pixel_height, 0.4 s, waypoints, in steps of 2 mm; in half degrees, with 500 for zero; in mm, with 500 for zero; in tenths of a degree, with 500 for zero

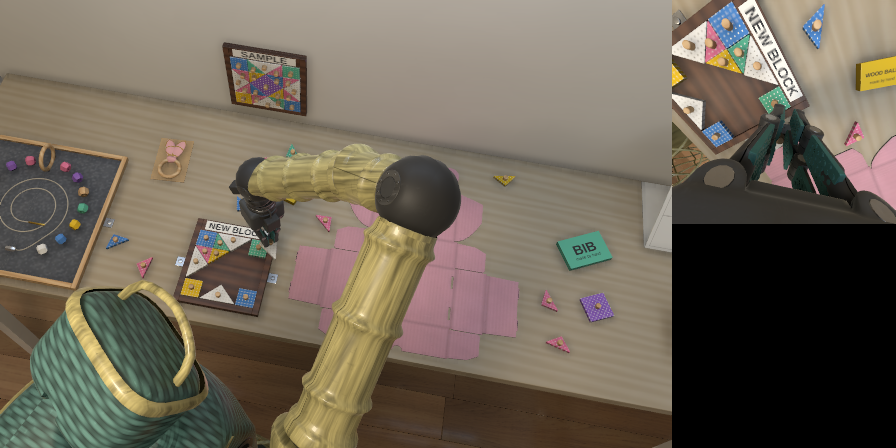R -115 1361 701, 1 100 1, 83 -1 55, 10. Base. Camera 2251, 3 88 47, 100 -3 0

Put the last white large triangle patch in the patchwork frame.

R250257428499519501496 B500500500
